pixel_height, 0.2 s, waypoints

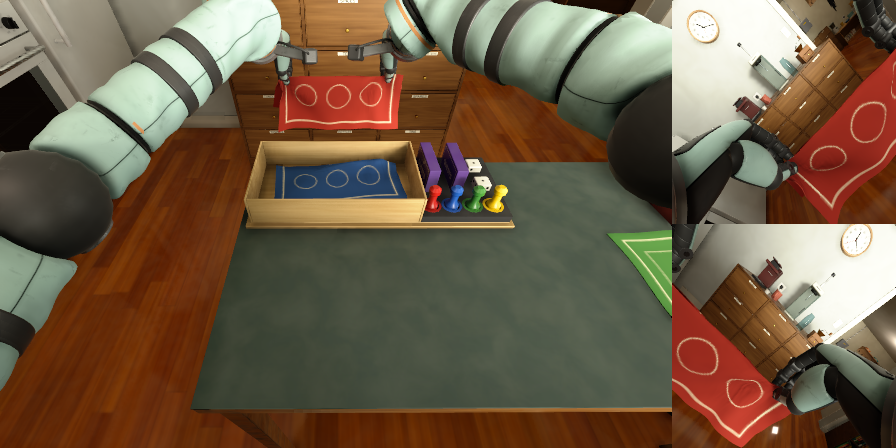R 94 240 574, 1 95 33, 3 -33 94, 0, tips 11 38 102, 19 45 104, 2 49 105. L -93 243 574, 1 95 33, -4 33 -94, 0, tips 15 -38 102, 18 -49 105, 3 -46 104. Base. Head 0 28. Camera 403, 0 75 67, 100 0 0

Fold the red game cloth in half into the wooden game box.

R385084145501500500500t505524486i498484491m502489495 L286086142502500500500t502475485i499521490m501508496 B500500500
